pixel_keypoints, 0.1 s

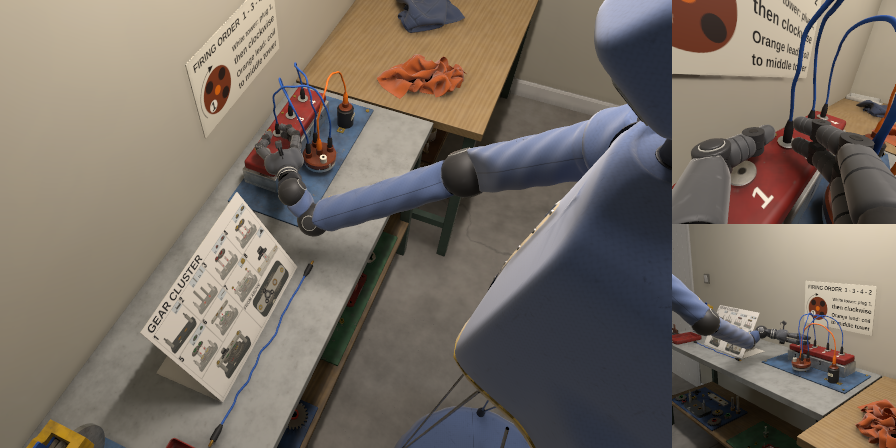R -180 -270 1720, -23 -70 67, 97 -24 8, 22, tips 0 -23 177, 15 21 178, -15 21 178. Base. Camera 2148, -1 -60 -80

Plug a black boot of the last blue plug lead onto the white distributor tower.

R455407489435378488445371489t500500500i500500500m500500500 B500500500
